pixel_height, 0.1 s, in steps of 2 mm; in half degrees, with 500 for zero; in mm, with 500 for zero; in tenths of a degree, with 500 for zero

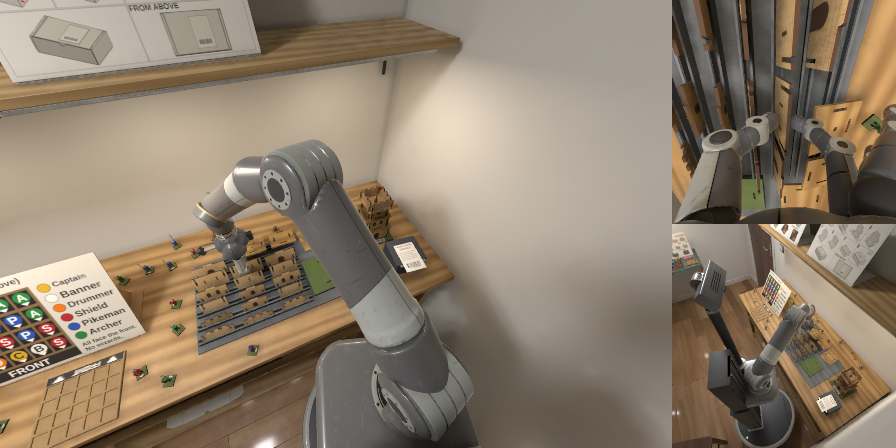R -329 752 444, 0 100 0, -39 0 92, 15, tips 0 -20 176, 30 125 157, 0 18 178, -30 125 157. Base. Camera 1644, 0 77 64, 100 0 0

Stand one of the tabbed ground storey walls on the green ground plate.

R244264447500500500491t500505500i500500500m500495500r500500500 B500500500
